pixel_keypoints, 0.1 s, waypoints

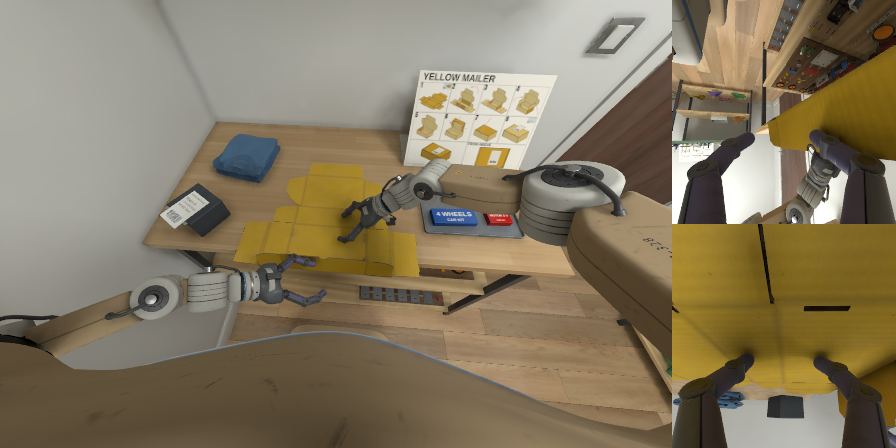R 22 6 689, -62 35 70, -15 83 -54, 68, tips 0 -43 146, 0 42 146. L -51 133 561, 81 3 59, -34 -79 51, 63, tips 0 37 146, 0 -42 147. Base. Head 5 57. Camera 602, 0 -54 -84

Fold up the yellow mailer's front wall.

R534482506509485511504525505t500500501i500499500 L436566534475542541484589536t500507501i500500500 B500500499
